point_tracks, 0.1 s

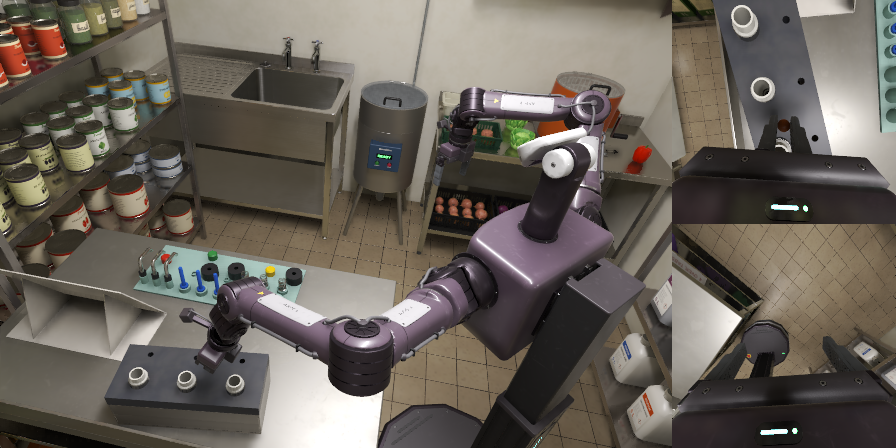R 368 -154 1421, -6 78 63, 82 -32 47, 110. L -287 322 1025, -36 64 68, 37 -57 73, 17. Base. Camera 1109, 6 -77 -63
0: (457.8, 142.1, 1.346)
1: (434.8, 180.8, 1.391)
2: (463.0, 169.8, 1.452)
10: (221.2, 337.9, 0.943)
11: (216.2, 355.2, 1.038)
12: (207.0, 368.0, 1.011)
base: (0.000, 0.000, 0.000)

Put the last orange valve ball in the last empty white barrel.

0: (457.7, 142.1, 1.346)
1: (434.7, 180.8, 1.391)
2: (462.9, 169.9, 1.452)
10: (200.2, 342.3, 0.932)
11: (196.2, 359.9, 1.026)
12: (187.6, 371.2, 1.002)
